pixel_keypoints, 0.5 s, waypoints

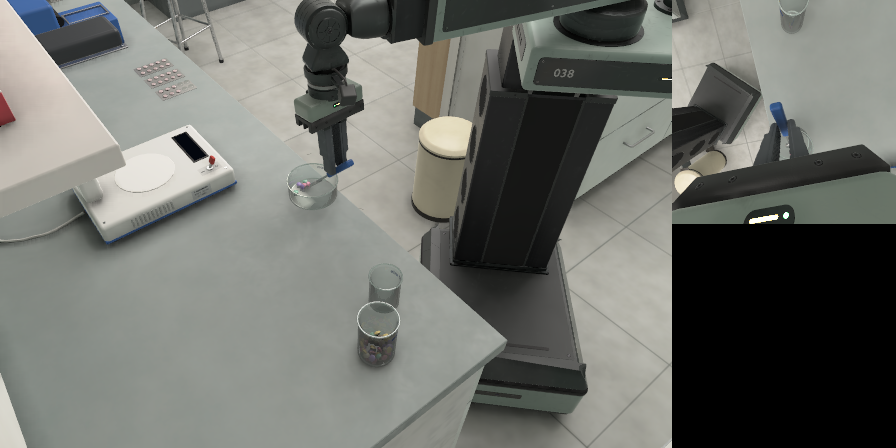R -1 -109 984, 8 75 65, -79 45 -42, 15. Camera 767, -1 -69 -72

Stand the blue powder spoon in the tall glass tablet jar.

R544379396526433431518441436
